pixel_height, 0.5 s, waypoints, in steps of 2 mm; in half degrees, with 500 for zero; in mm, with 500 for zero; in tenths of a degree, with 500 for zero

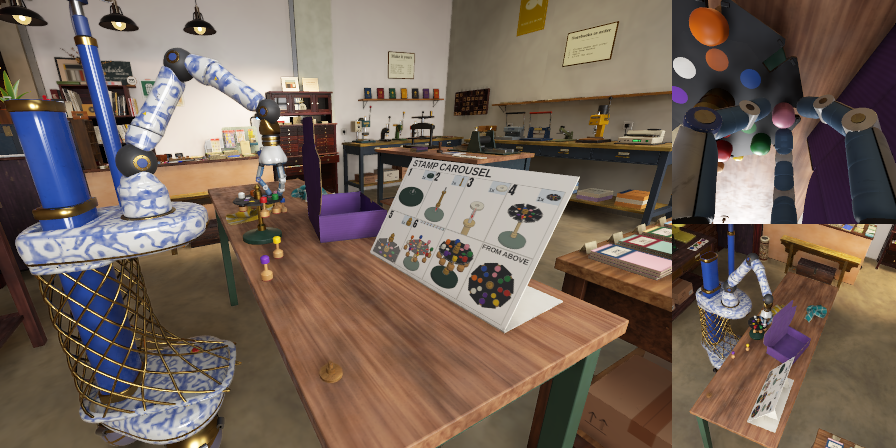R -211 214 1023, 0 100 0, 99 0 14, 28, tips 0 -22 146, 19 11 147, -19 11 146. Base. Camera 1191, -1 32 95, 100 4 0

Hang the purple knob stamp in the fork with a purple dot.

R274182505500501500504t500498500i502501500m498501500 B500500500
